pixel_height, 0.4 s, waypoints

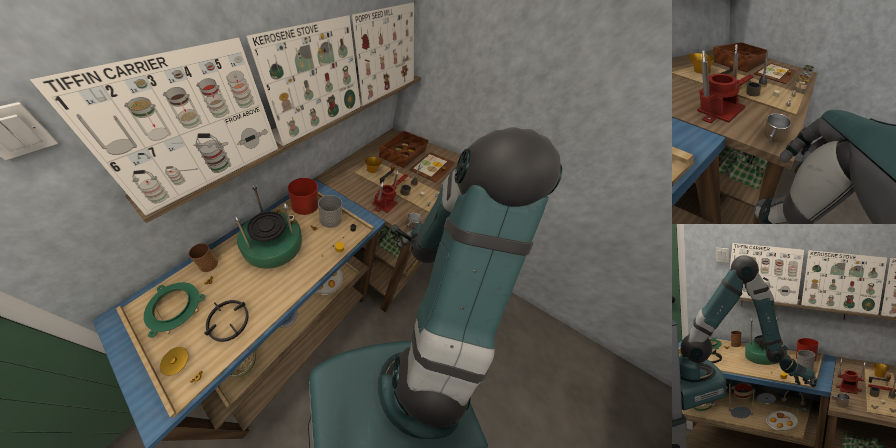R 241 674 524, -30 88 36, 72 -4 69, 33, tips 15 14 124, 15 79 125, 7 43 74. Base. Camera 773, 0 75 66, 100 0 0

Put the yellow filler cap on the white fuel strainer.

R371239079495470498501t500500500i500501500m500501499 B500500500
